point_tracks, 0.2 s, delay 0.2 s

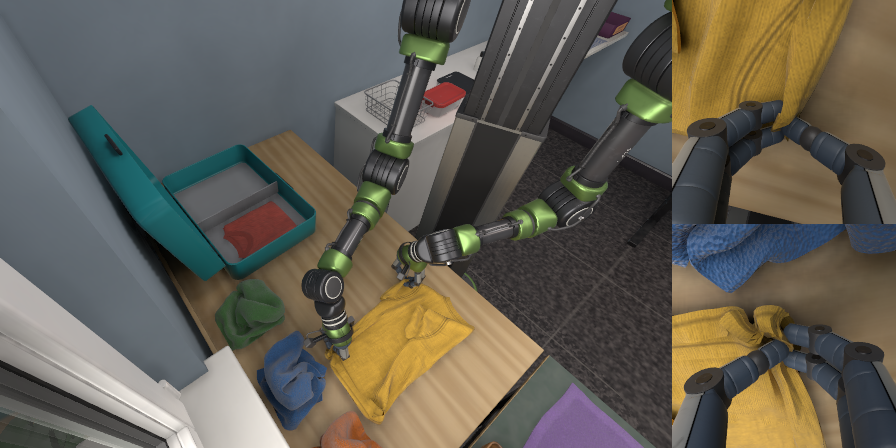R -2 327 931, -4 62 78, -53 -68 51, 0, tips 0 -5 140, 12 8 144, -12 6 143. L 216 171 1071, 1 66 75, -79 -45 41, 0, tips 0 6 140, 12 -6 144, -12 -6 144. Base. Camera 942, 3 -64 -77
0: (336.2, 328.0, 0.837)
1: (336.2, 348.6, 0.926)
2: (332.3, 342.2, 0.936)
3: (0.000, -0.005, 0.140)
4: (0.012, 0.008, 0.144)
5: (-0.012, 0.006, 0.143)
10: (411.4, 255.6, 0.981)
11: (402.4, 276.9, 1.075)
12: (408.1, 280.3, 1.067)
13: (0.000, 0.006, 0.140)
14: (0.012, -0.006, 0.144)
15: (-0.012, -0.006, 0.144)
base: (0.000, 0.000, 0.000)

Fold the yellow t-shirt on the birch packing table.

0: (334.6, 322.7, 0.826)
1: (334.8, 344.4, 0.914)
2: (330.9, 338.0, 0.925)
3: (0.000, 0.015, 0.128)
4: (0.012, -0.012, 0.134)
5: (-0.012, -0.012, 0.134)
10: (415.0, 251.4, 0.960)
11: (403.6, 272.2, 1.056)
12: (409.4, 275.8, 1.049)
13: (0.000, -0.015, 0.128)
14: (0.012, 0.012, 0.134)
15: (-0.012, 0.013, 0.134)
